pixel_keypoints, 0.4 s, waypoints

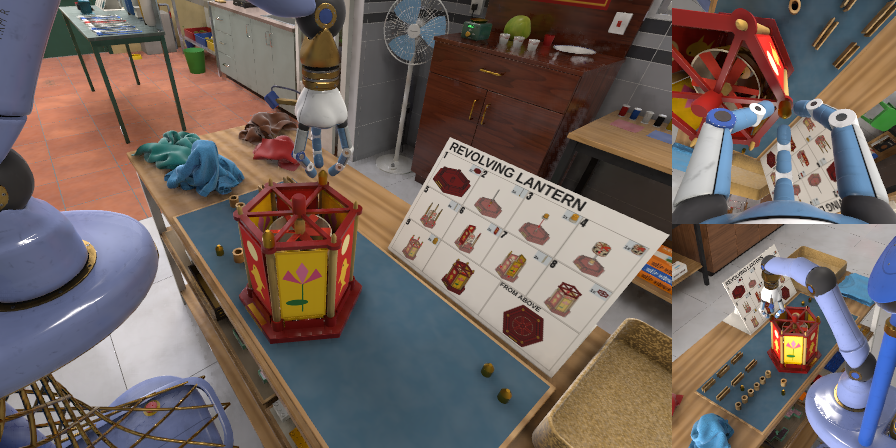R -28 -108 667, -2 79 61, 73 -41 55, 27, tips 0 -22 146, 18 11 147, -19 11 147. Base. Camera 1396, 4 -79 -62

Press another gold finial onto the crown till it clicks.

R457305525451406517470392525t500500500i500501500m499500500 B500501500
